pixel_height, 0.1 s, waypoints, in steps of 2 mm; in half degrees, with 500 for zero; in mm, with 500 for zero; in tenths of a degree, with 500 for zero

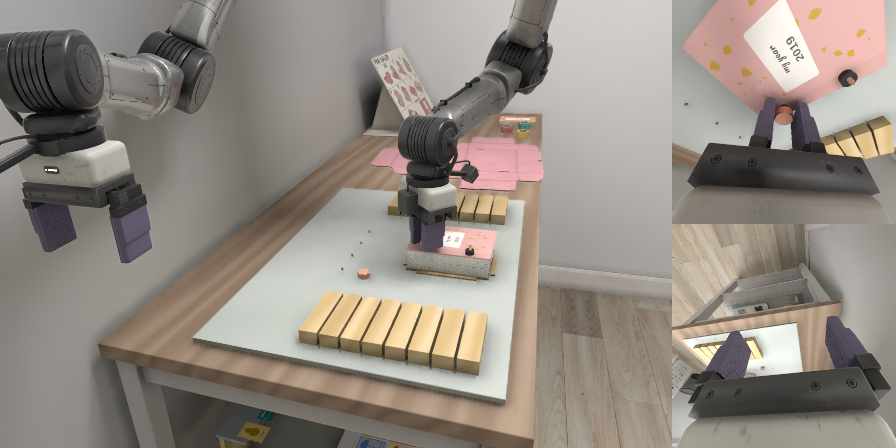R -269 219 492, 0 100 0, -94 0 34, 94. L 134 383 795, 0 100 0, 40 0 -92, 23. Base. Camera 1224, -2 40 92, 100 6 0

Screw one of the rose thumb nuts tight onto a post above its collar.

R095239503 L425238420500488500502 B501500500
